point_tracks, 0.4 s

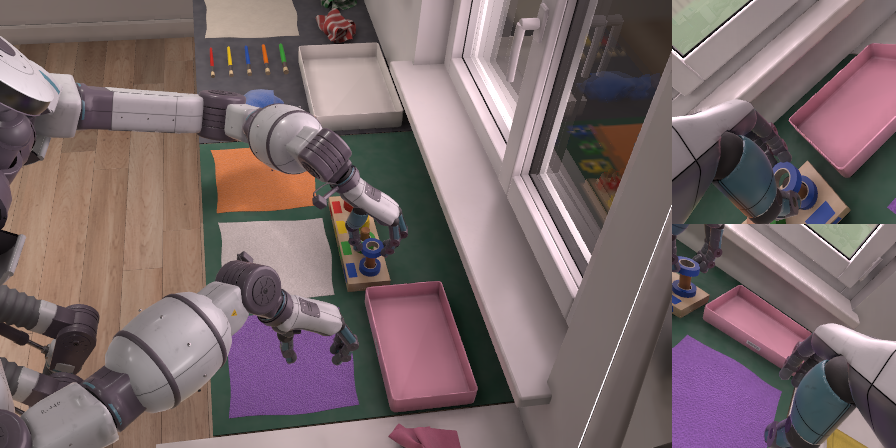R -41 239 1423, -4 73 69, 99 -8 15, 62, tips 21 17 153, 30 99 154, 6 99 155. L 82 47 1666, -4 72 70, -99 -9 4, 39, tips 21 -26 153, 30 -84 155, 5 -87 155. Base. Camera 1287, 4 -72 -69
0: (314.4, 309.7, 1.341)
1: (290.8, 354.0, 1.417)
2: (334.8, 349.3, 1.429)
3: (0.021, 0.017, 0.153)
4: (0.030, 0.099, 0.154)
5: (0.006, 0.099, 0.155)
10: (376.9, 204.2, 1.582)
11: (359.0, 243.4, 1.667)
12: (386.2, 246.0, 1.665)
13: (0.021, -0.026, 0.153)
14: (0.030, -0.084, 0.155)
15: (0.005, -0.087, 0.155)
base: (0.000, 0.000, 0.000)

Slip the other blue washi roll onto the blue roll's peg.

0: (314.4, 309.8, 1.341)
1: (290.8, 354.0, 1.417)
2: (334.7, 349.3, 1.429)
3: (0.022, 0.017, 0.153)
10: (375.8, 208.6, 1.590)
11: (361.5, 247.4, 1.675)
12: (381.7, 249.4, 1.673)
13: (0.022, -0.037, 0.151)
14: (0.030, -0.076, 0.153)
15: (0.006, -0.082, 0.154)
